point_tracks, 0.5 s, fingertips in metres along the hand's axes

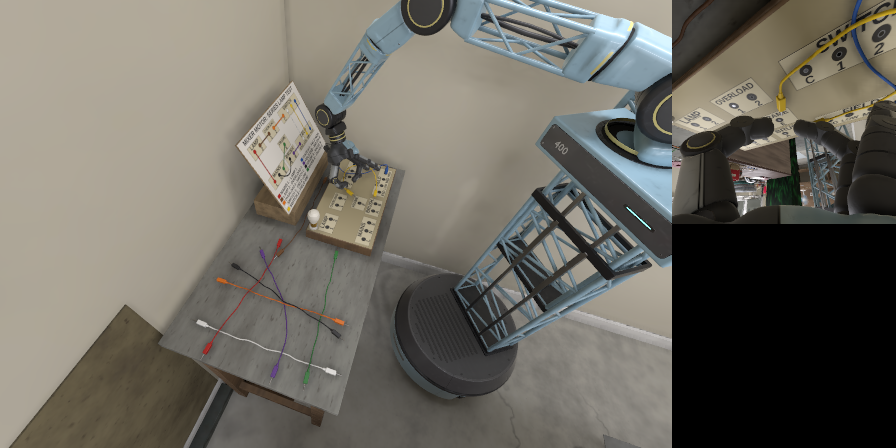R 56 -158 1186, 27 80 53, 77 -51 38, 23, tips 0 -25 157, 30 118 163, 0 22 160, -30 125 157. Base. Camera 1732, 6 -61 -79
0: (341.4, 154.3, 1.122)
1: (345.1, 185.1, 1.177)
2: (353.5, 180.0, 1.194)
3 thumb: (0.000, -0.025, 0.157)
4 index: (0.030, 0.118, 0.163)
5 middle: (0.000, 0.022, 0.160)
6 ring: (-0.030, 0.125, 0.157)
base: (0.000, 0.000, 0.000)

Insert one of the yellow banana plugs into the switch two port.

0: (341.0, 155.2, 1.123)
1: (345.2, 185.8, 1.179)
2: (353.4, 180.5, 1.196)
3 thumb: (0.000, -0.025, 0.158)
4 index: (0.030, 0.122, 0.159)
6 ring: (-0.030, 0.124, 0.158)
